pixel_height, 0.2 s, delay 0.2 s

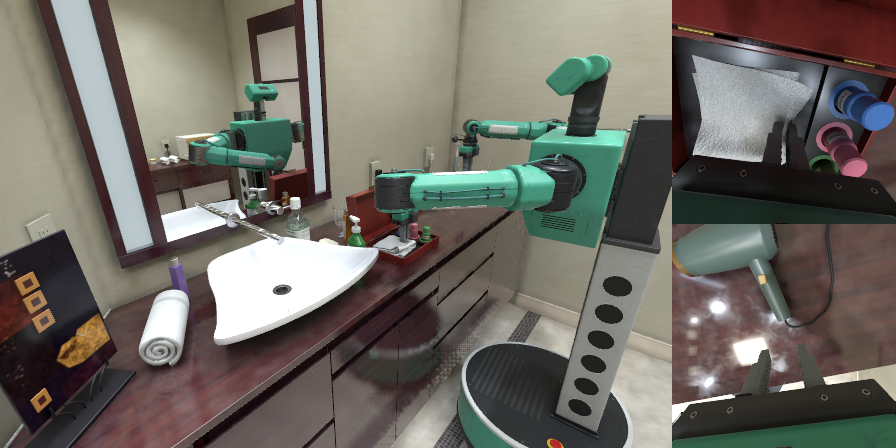R 643 391 1658, -1 100 0, 73 0 68, 35. L 241 534 1167, 0 100 0, 69 1 72, 6. Base. Camera 569, -1 37 93, 100 4 0

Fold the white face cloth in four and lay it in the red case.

R466169178 L403238035500500500516 B500500500
